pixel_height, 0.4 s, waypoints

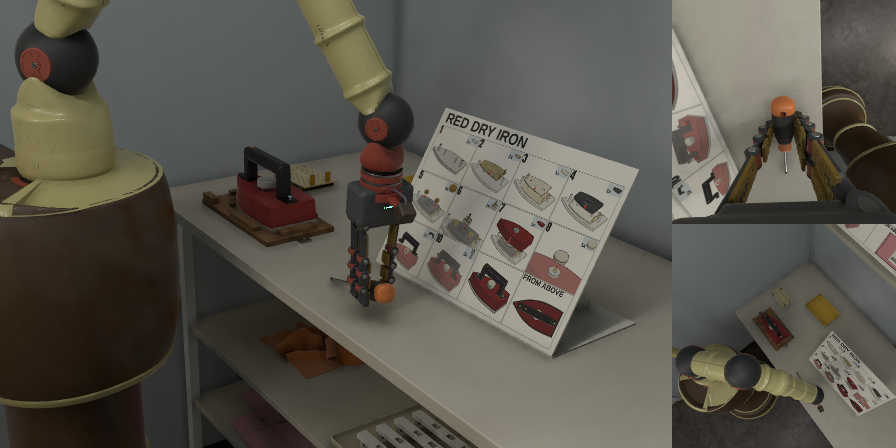R 63 651 1374, -4 100 8, -89 0 -46, 31. Base. Camera 701, 0 37 93, 100 -1 0

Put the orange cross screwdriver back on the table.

R373302022491500494496 B501500500
